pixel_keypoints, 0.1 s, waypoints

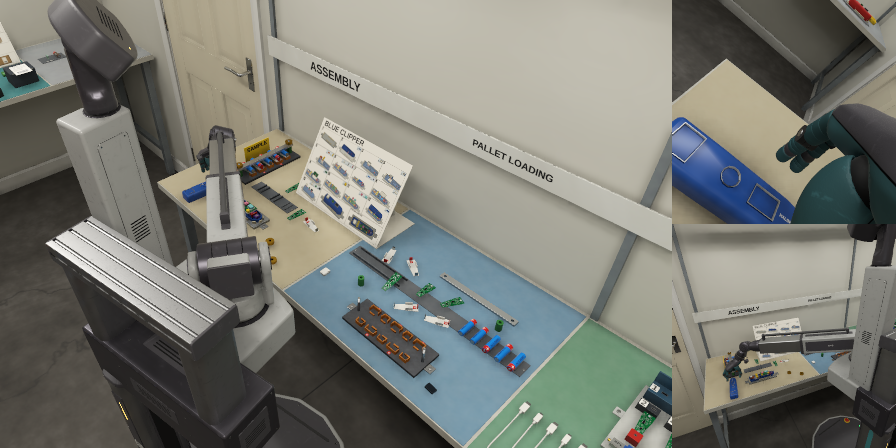R -463 -188 2032, 1 76 65, -64 -49 59, 65, tips 15 8 122, 24 88 123, 6 88 123, -9 32 78, -19 32 70. Base. Camera 2065, -1 -76 -65

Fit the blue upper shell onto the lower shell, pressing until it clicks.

R369382499381431498368414501t500500500i500500500m500500500r501500498l500500501 B500499500
